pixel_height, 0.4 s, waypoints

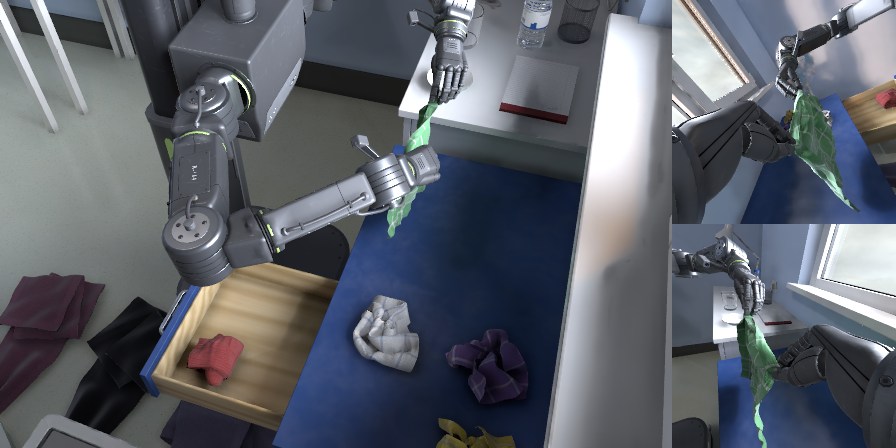R 108 859 848, -12 82 56, 88 -17 44, 0, tips 12 33 105, 18 44 106, 3 41 107, -11 38 102, -23 40 92. L 173 859 1039, -19 89 -41, -4 41 91, 0, tips 11 -35 105, 18 -43 106, 2 -43 106, -11 -38 102, -24 -39 92. Base. Camera 1217, -2 77 64, 100 3 0

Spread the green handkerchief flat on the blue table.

R413183315493503498500t503524489i498485494m501492496r500500500l500501500 L436115315506493500500t504477490i498514494m502509495r500500500l500500500 B500500500
